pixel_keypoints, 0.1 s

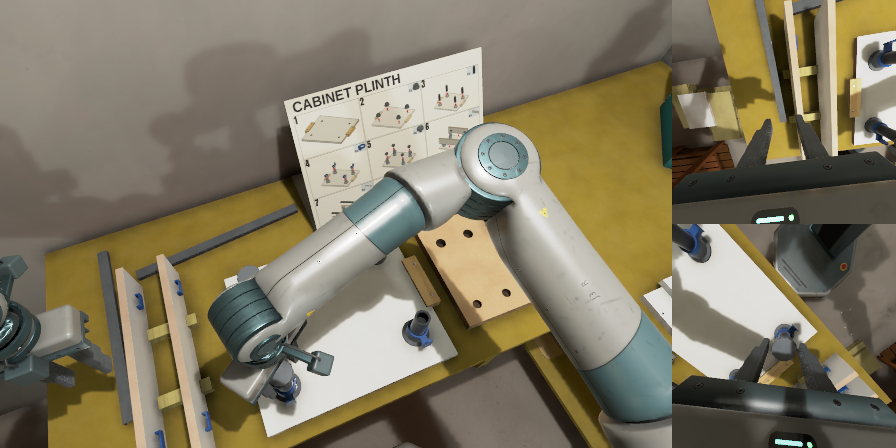R -92 245 670, 2 54 84, -51 73 -45, 54. L -386 227 631, 1 54 84, 93 -32 19, 44. Base. Camera 817, -1 -54 -84

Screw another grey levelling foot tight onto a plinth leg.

R432692500443687504444757495 L203684500 B500500500
